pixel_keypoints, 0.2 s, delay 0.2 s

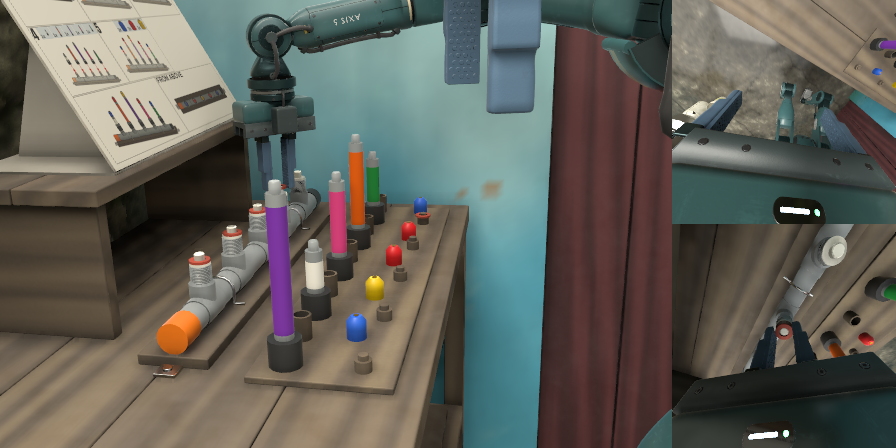R -86 -64 1110, 4 96 29, 87 -18 47, 23. L 79 -81 401, 4 96 29, -2 -29 96, 110. Base. Camera 365, -4 -96 -29

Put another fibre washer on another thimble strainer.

R437321503430444504454437502 B500500500
